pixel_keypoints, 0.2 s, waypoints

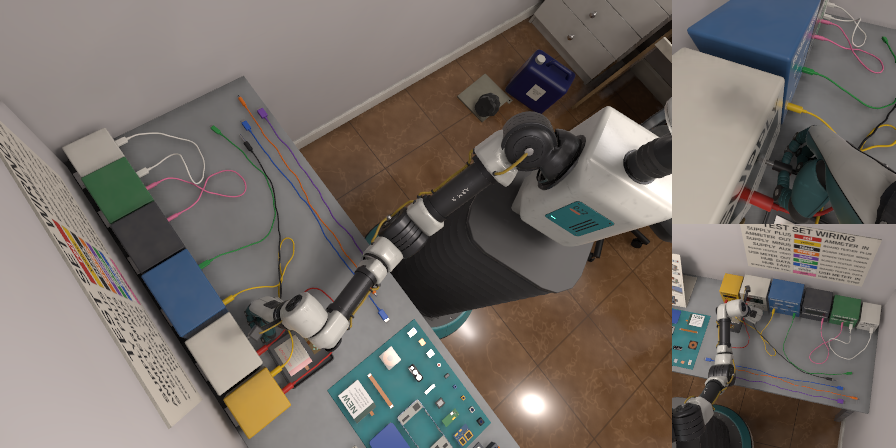R -194 268 1036, -28 74 61, -60 -63 49, 1, tips 17 35 105, 20 58 108, 6 45 63, -10 43 55, -22 42 50. Base. Camera 1118, 18 -29 -94

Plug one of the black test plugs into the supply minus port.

R426618495419666497416661493t504516491i502484490m500500500r500500500l501499501 B500500500
